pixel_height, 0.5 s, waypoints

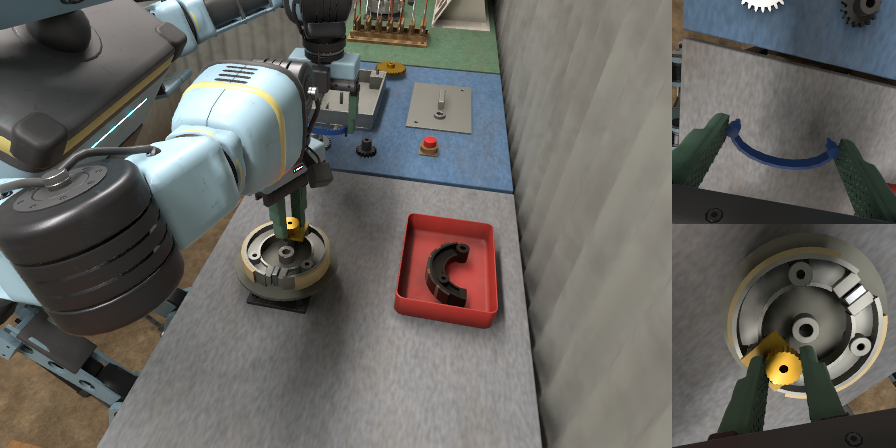R -64 459 528, 0 100 -1, -66 -1 -75, 27. L -16 417 754, 0 100 0, 98 0 -21, 86. Base. Camera 548, 1 66 75, 100 -1 0

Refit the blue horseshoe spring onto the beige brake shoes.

R289222090500498500490 L324121131500500500494 B500500500
